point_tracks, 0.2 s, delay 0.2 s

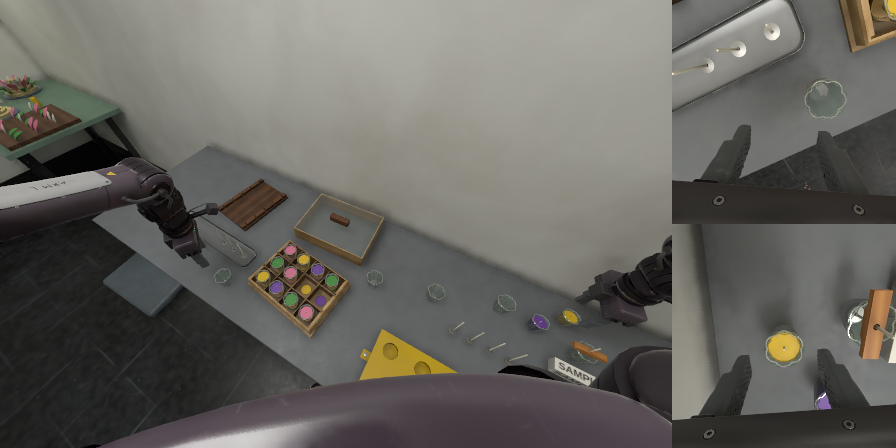R 641 226 625, 0 62 79, -42 71 -56, 58. L -383 86 693, 0 62 78, 45 70 -55, 58. Base. Head -9 52. Camera 1567, 0 -62 -79
0: (627.7, 292.0, 0.531)
1: (581.2, 297.0, 0.647)
2: (586.1, 324.8, 0.603)
10: (180.1, 227.9, 0.599)
11: (203.4, 263.9, 0.671)
12: (199.4, 243.1, 0.714)
base: (0.000, 0.000, 0.000)
head: (-0.153, 0.901)

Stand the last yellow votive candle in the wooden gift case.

0: (625.7, 292.9, 0.534)
1: (575.5, 296.4, 0.652)
2: (588.7, 326.4, 0.605)
10: (180.1, 227.9, 0.599)
11: (203.4, 264.0, 0.671)
12: (199.4, 243.1, 0.714)
head: (-0.151, 0.900)
